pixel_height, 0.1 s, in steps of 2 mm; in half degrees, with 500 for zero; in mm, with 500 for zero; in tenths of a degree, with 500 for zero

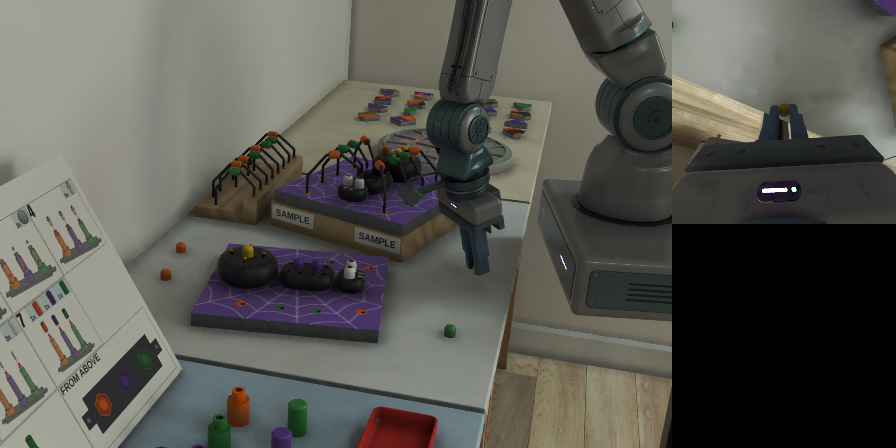R 240 574 1334, 23 97 10, -39 0 92, 15. Base. Camera 1419, 2 36 93, 100 -5 0

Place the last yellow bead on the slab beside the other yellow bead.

R436251431500502500485 B500500500
